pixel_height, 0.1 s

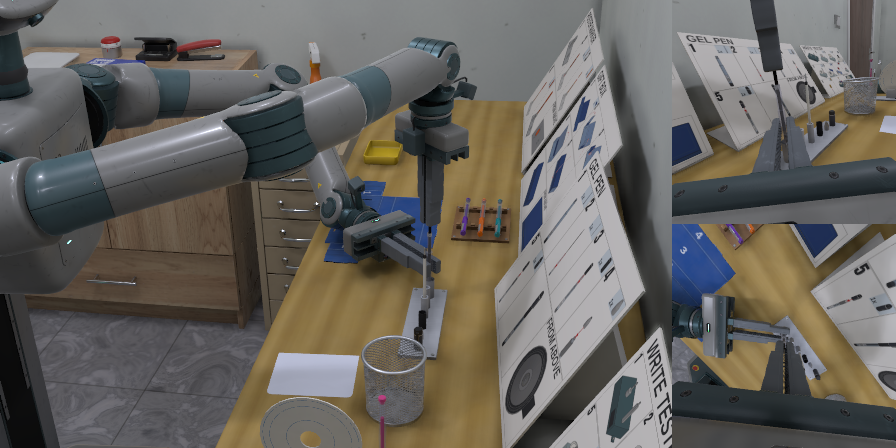R 125 669 1313, 0 100 0, 56 0 -83, 4. L 123 763 1312, 56 1 -83, -83 -1 -56, 10. Base. Camera 828, -2 46 89, 100 4 0

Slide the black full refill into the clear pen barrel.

R429223144500500500496 L428265065500500500490 B500500500
